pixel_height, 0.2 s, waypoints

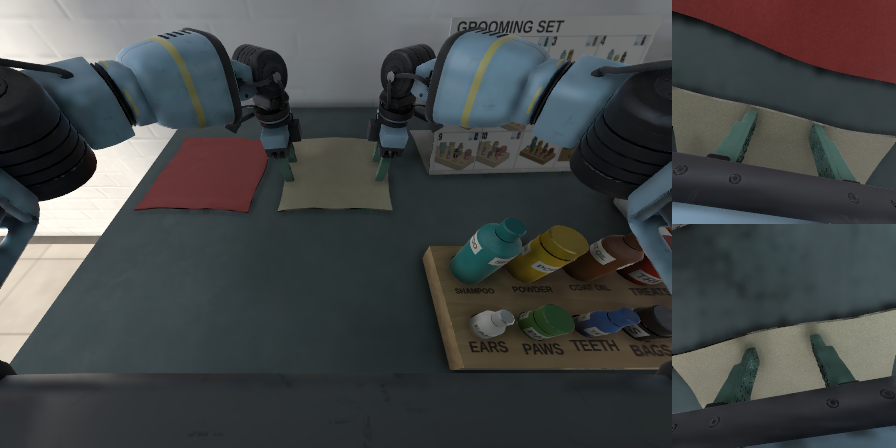R 105 369 439, -9 100 0, 0 0 -100, 60. L -112 369 437, 9 100 0, -1 0 100, 60. Base. Head 0 54. Camera 386, 0 81 58, 100 0 0

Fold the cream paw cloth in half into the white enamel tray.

R377166014499501501500 L290166016500499499500 B500500500
